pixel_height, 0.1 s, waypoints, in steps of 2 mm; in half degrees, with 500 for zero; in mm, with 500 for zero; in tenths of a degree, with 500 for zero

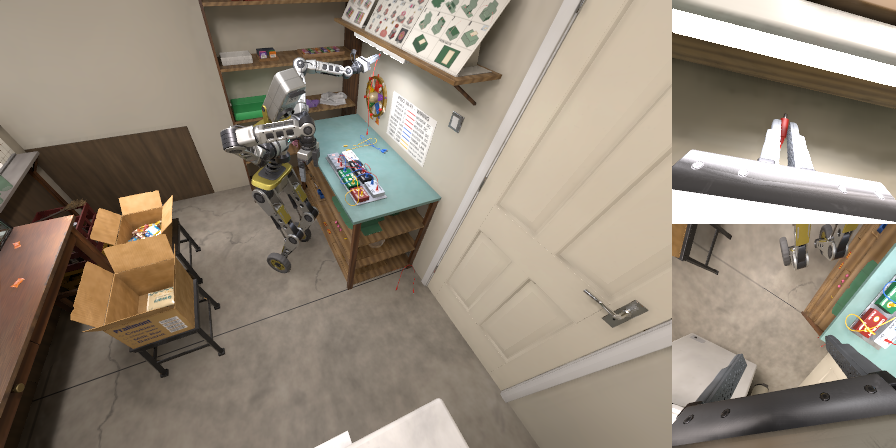R -101 690 952, 0 100 0, 39 0 92, 110. L 263 476 1853, 87 -33 36, 39 0 -92, 11. Base. Camera 1882, 2 73 68, 100 -2 0

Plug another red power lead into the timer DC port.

R309170596 L376056703500501501489 B500500500
